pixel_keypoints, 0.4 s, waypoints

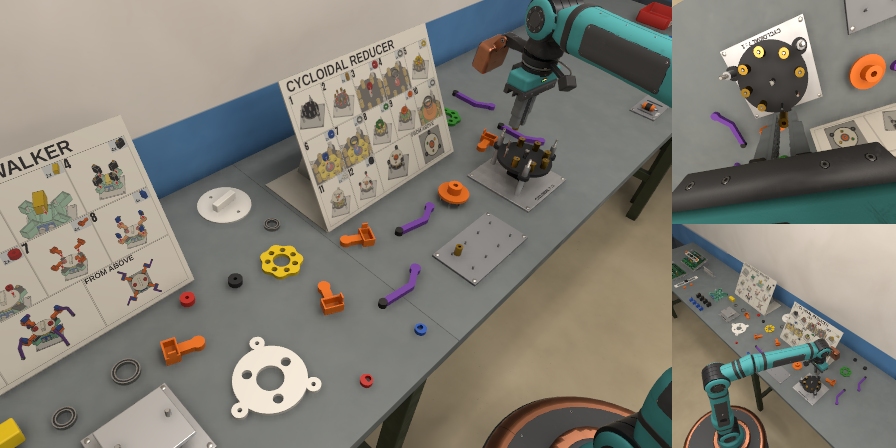R 391 -223 1149, -7 72 69, -79 38 -48, 13. Base. Camera 741, 7 -72 -69

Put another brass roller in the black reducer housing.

R693285523678357519673360524 B500500500
